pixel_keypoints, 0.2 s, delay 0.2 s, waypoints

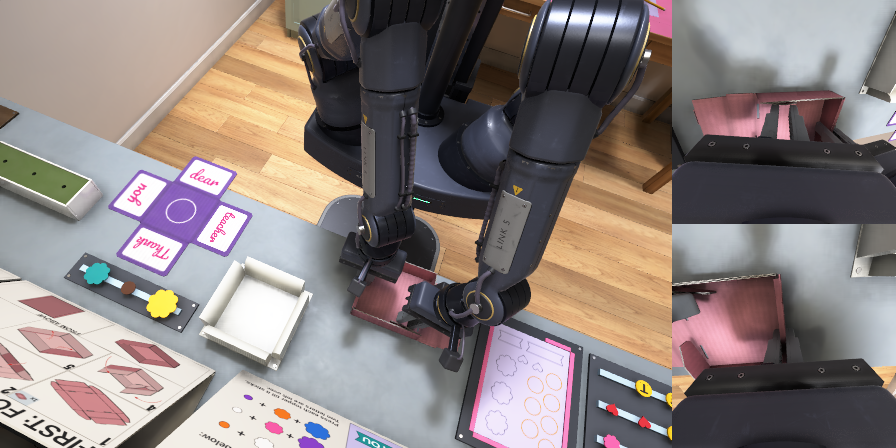R 58 109 792, -9 51 86, -93 -35 11, 6. L 134 179 730, -40 36 84, -85 -50 -18, 14. Base. Camera 745, 9 -51 -86

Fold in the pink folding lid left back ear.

R529534507524577506515572505 L635601486595626496612636486 B500500500
